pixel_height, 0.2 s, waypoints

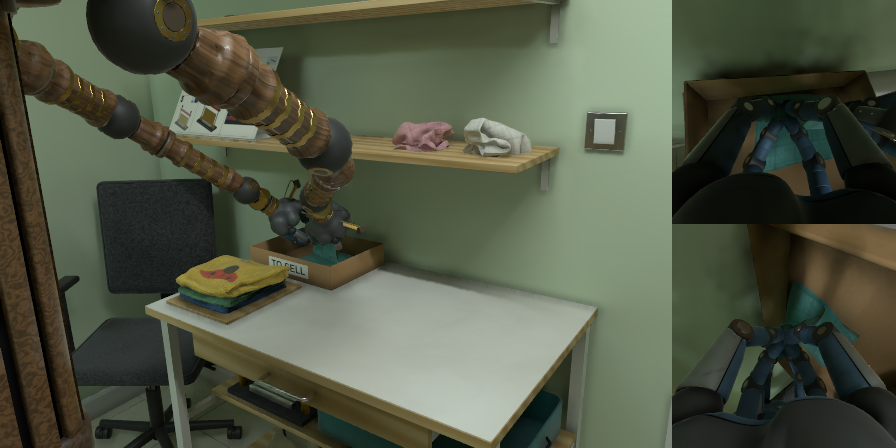R -24 523 1664, 16 63 76, -92 37 -11, 5, tips 0 -13 175, 10 2 173, 1 12 174, -10 -2 173. L -80 540 1737, 70 63 34, 70 -69 -17, 8, tips 0 16 177, 12 1 176, -2 -12 176, -9 0 174. Base. Camera 617, -1 28 96, 100 4 0

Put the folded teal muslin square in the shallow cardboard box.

R332241083496500504495t500514490i479498485m499477483r521502485 L314238068496499504492t500481488i472498480m501527481r523500483 B500500500
